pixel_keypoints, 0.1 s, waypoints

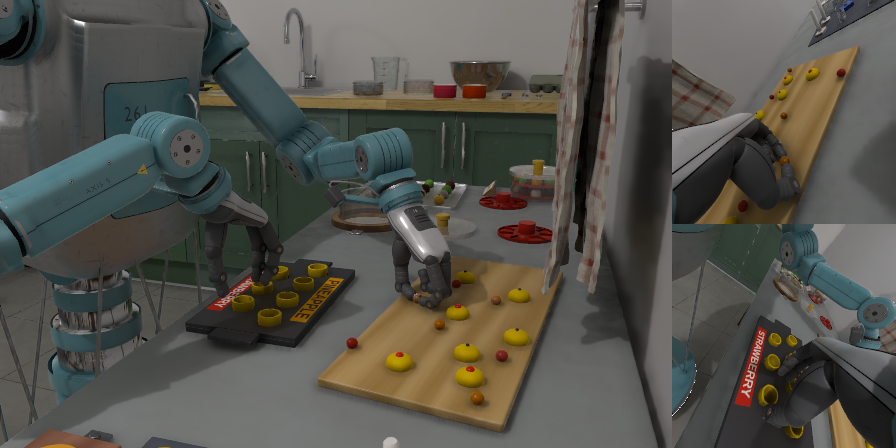R -126 74 818, 1 96 27, 65 -21 73, 47, tips 15 16 124, 21 78 126, 4 77 125. L 115 113 843, 1 96 27, -57 -22 79, 4, tips 18 -32 106, 18 -58 107, 6 -43 75. Base. Camera 346, -1 -96 -27

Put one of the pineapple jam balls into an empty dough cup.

R401451500385593498425570502t500499500i500500500m500500500 L585497501577618499587626503t500500500i500503500m500500501 B499500500
